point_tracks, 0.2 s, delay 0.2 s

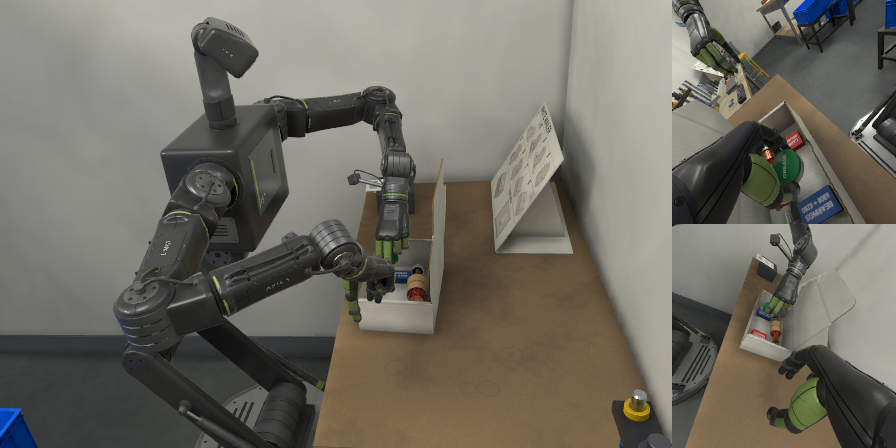R 56 152 1151, 10 87 48, 52 -46 72, 50, tips 15 15 124, 23 79 126, 7 79 125, -10 40 66, -22 39 59. L 123 84 1458, 10 87 48, 23 -49 84, 41, tips 14 -17 124, 24 -73 125, 6 -73 125, -10 -42 56, -22 -42 51. Base. Camera 884, -11 -87 -48
0: (359.8, 249.9, 1.093)
1: (355.7, 314.8, 1.126)
2: (373.6, 294.1, 1.177)
3: (0.015, 0.015, 0.124)
4: (0.023, 0.079, 0.126)
5: (0.007, 0.079, 0.125)
6: (-0.010, 0.040, 0.066)
7: (-0.022, 0.039, 0.059)
10: (383.9, 214.0, 1.400)
11: (389.1, 251.4, 1.484)
12: (385.0, 265.4, 1.433)
13: (0.014, -0.017, 0.124)
14: (0.024, -0.073, 0.125)
15: (0.006, -0.073, 0.125)
16: (-0.010, -0.042, 0.056)
17: (-0.022, -0.042, 0.051)
base: (0.000, 0.000, 0.000)

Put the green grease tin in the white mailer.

0: (359.7, 250.0, 1.094)
1: (355.5, 314.9, 1.126)
2: (373.5, 294.2, 1.177)
3: (0.015, 0.014, 0.124)
4: (0.023, 0.078, 0.126)
5: (0.007, 0.079, 0.126)
7: (-0.021, 0.039, 0.059)
10: (384.3, 241.4, 1.419)
11: (389.0, 278.8, 1.496)
12: (386.0, 289.9, 1.457)
13: (0.016, -0.030, 0.122)
14: (0.023, -0.065, 0.124)
15: (0.006, -0.067, 0.123)
16: (-0.010, -0.043, 0.056)
17: (-0.021, -0.041, 0.051)
